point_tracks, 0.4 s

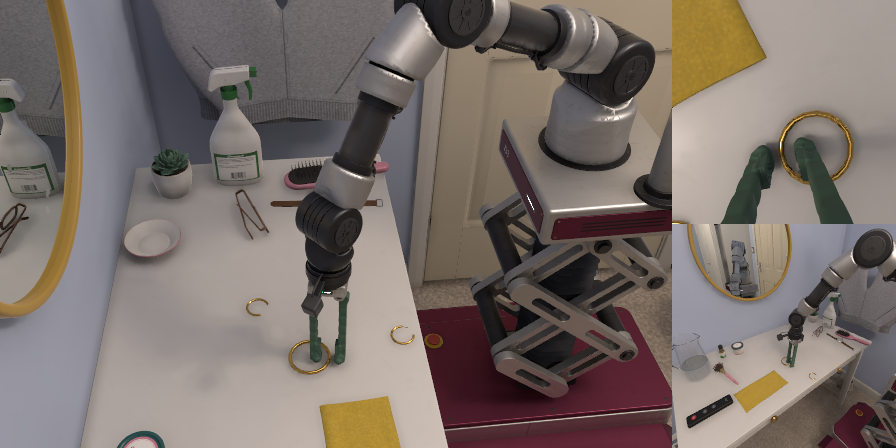R -13 211 1172, -1 83 56, -99 -7 8, 20. Camera 951, -1 -75 -66
0: (327.3, 295.0, 1.105)
1: (339.1, 352.2, 1.170)
2: (314.8, 350.2, 1.174)

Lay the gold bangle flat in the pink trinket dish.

0: (383.0, 305.3, 1.089)
1: (391.4, 357.7, 1.163)
2: (369.4, 357.8, 1.163)
